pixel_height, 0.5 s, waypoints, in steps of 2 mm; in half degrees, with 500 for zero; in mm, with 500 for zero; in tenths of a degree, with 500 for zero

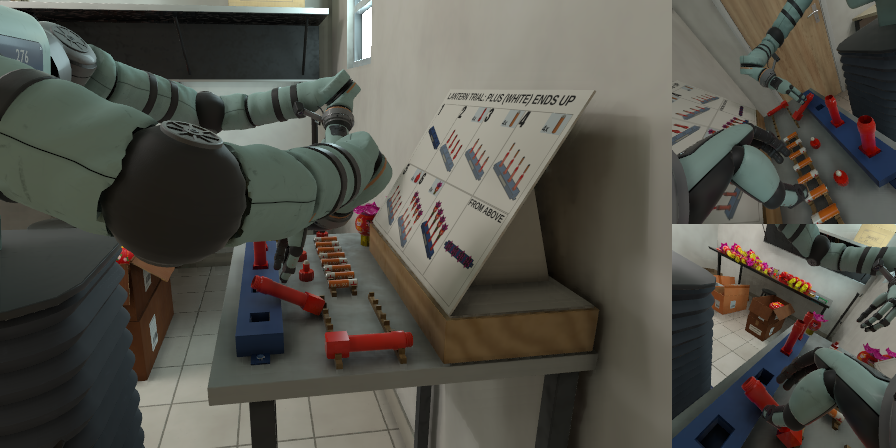R -77 251 636, -37 93 -9, -23 0 97, 31, tips 13 18 104, 17 61 105, 4 61 105. L -21 174 908, -23 97 -6, -27 0 96, 39, tips 13 -14 104, 18 -66 105, 3 -66 105. Base. Camera 1107, 0 28 96, 100 0 0

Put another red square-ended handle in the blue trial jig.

R276285415500502498486t500506500i500493500m500494500 L324180467500500500501t500501500i500499500m500500501 B500500500
